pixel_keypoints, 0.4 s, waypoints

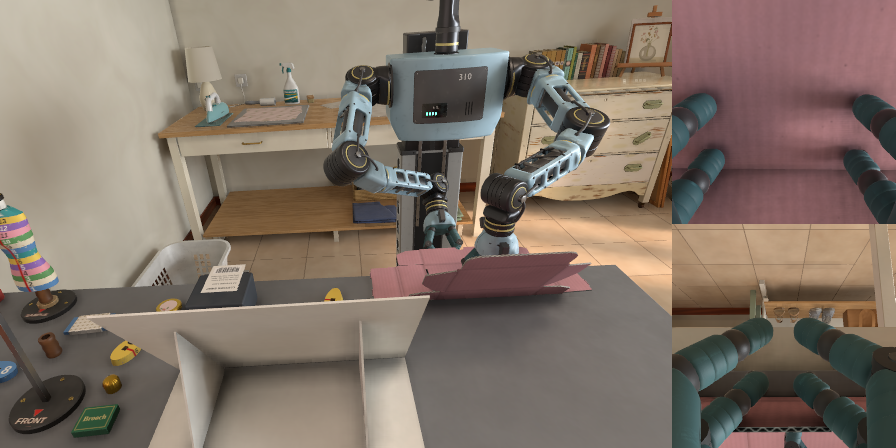R 291 94 1054, 3 91 -41, 100 -5 -3, 11, tips 19 -13 131, 19 13 131, -19 14 131, -19 -18 133. L 350 131 888, 7 88 47, 100 -6 -3, 75, tips 18 46 131, 19 -45 131, -19 -45 131, -19 46 131. Base. Camera 1332, -6 -88 -47

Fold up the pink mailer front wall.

R604465446602531457617530457t500500500i500500500m500500500r500502499 L659523505675588505631593506t500500500i500498500m500497500r500500500
